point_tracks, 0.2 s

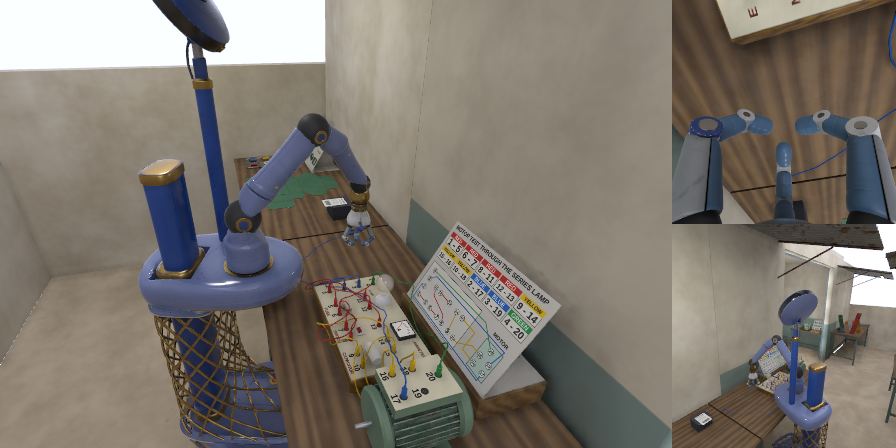R 83 76 1479, -1 88 47, -89 -22 39, 28, tips 0 -22 132, 19 11 133, -19 11 133. Base. Camera 909, 1 -88 -48
0: (357.7, 215.0, 1.423)
1: (362.1, 244.1, 1.470)
2: (350.8, 241.1, 1.489)
3: (0.000, -0.022, 0.132)
4: (0.019, 0.011, 0.133)
5: (-0.019, 0.011, 0.133)
base: (0.000, 0.000, 0.000)

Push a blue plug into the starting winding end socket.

0: (356.8, 211.5, 1.479)
1: (361.0, 239.7, 1.526)
2: (350.5, 236.5, 1.547)
3: (0.000, -0.023, 0.133)
